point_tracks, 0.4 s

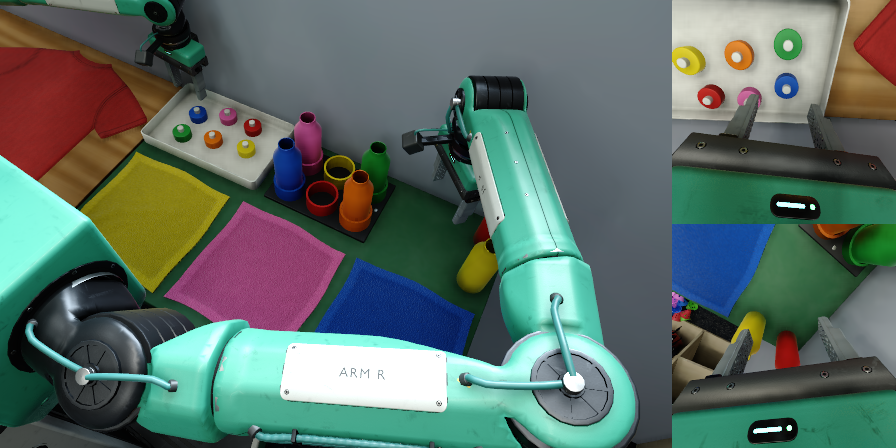R 189 -48 784, -4 51 86, -29 -83 48, 80. L -321 -300 1025, -3 52 86, -83 -50 27, 60. Base. Camera 841, 4 -51 -86
0: (468.9, 147.7, 0.681)
1: (460.6, 218.8, 0.760)
2: (436.5, 170.9, 0.808)
10: (173.9, 39.1, 0.922)
11: (174.8, 78.2, 1.036)
12: (202.0, 93.5, 1.014)
base: (0.000, 0.000, 0.000)

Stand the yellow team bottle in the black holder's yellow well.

0: (511.1, 172.5, 0.660)
1: (498.3, 243.0, 0.739)
2: (471.3, 192.5, 0.787)
10: (174.0, 39.3, 0.922)
11: (174.9, 78.3, 1.036)
12: (202.1, 93.6, 1.014)
base: (0.000, 0.000, 0.001)
